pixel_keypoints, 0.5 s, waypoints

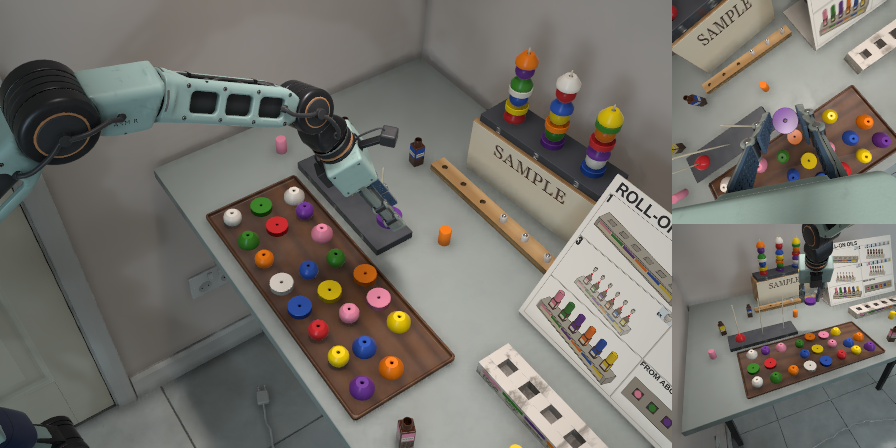R 91 -25 1244, 49 51 71, 21 72 -66, 42. Camera 1091, -1 -66 -75

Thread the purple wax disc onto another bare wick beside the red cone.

R504344520525382525542409533
